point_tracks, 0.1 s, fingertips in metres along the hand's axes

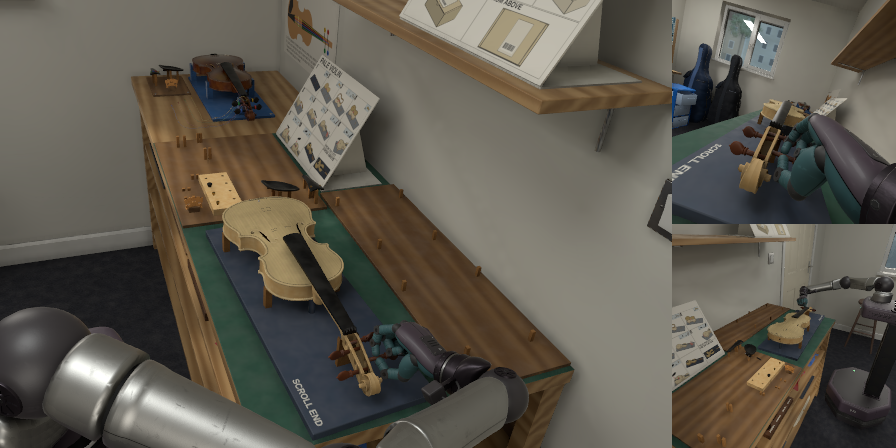R 66 230 1007, -65 41 64, -26 -91 32, 0, tips 18 36 106, 19 53 108, 7 44 67, -10 41 60, -22 40 54. Base. Camera 775, 8 -85 -52
0: (425.3, 336.4, 0.930)
1: (374.8, 361.9, 1.004)
2: (371.6, 350.5, 1.010)
3 thumb: (0.018, 0.036, 0.106)
4 index: (0.019, 0.053, 0.108)
5 middle: (0.007, 0.044, 0.067)
6 ring: (-0.010, 0.041, 0.060)
7 little: (-0.022, 0.040, 0.054)
base: (0.000, 0.000, 0.000)

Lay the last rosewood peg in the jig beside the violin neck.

0: (425.0, 336.5, 0.930)
1: (374.6, 361.9, 1.004)
2: (371.3, 350.5, 1.011)
3 thumb: (0.019, 0.040, 0.105)
4 index: (0.020, 0.049, 0.106)
5 middle: (0.007, 0.044, 0.066)
6 ring: (-0.010, 0.042, 0.058)
7 little: (-0.022, 0.041, 0.053)
